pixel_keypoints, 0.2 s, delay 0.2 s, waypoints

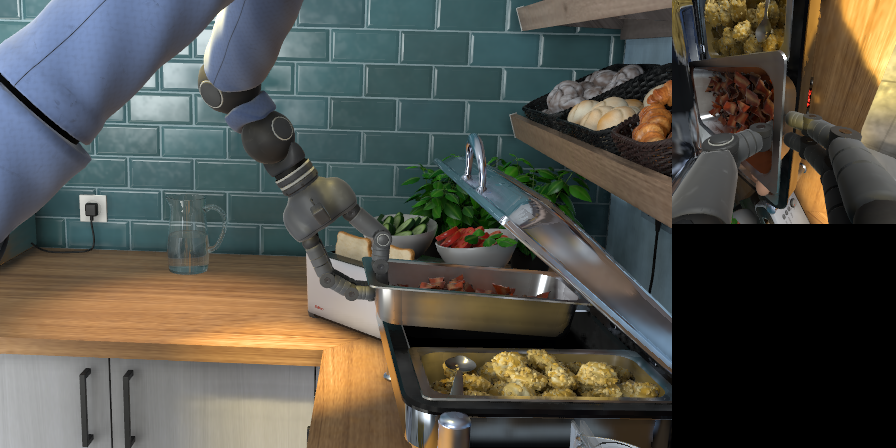R 52 86 1213, 57 80 19, -82 56 9, 2, tips 0 -14 176, 15 11 178, -15 11 178. Camera 612, 2 -98 -21

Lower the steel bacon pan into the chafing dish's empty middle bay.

R514498502565587502556597502t500525487i500481491m500481491
